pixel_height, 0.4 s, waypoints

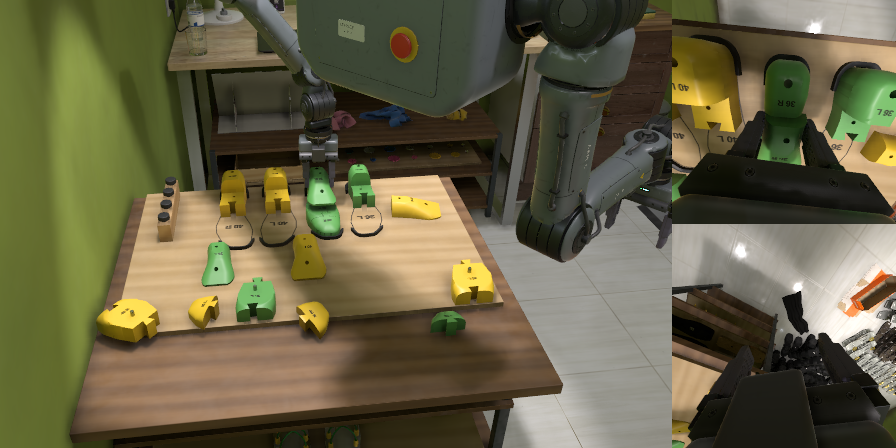R 602 730 1070, 0 100 0, 73 0 -68, 94. L -49 809 1419, 0 100 0, 100 0 2, 52. Base. Camera 892, 0 55 83, 100 1 0

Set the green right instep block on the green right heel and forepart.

R635230162 L317184071499499500490 B500500500
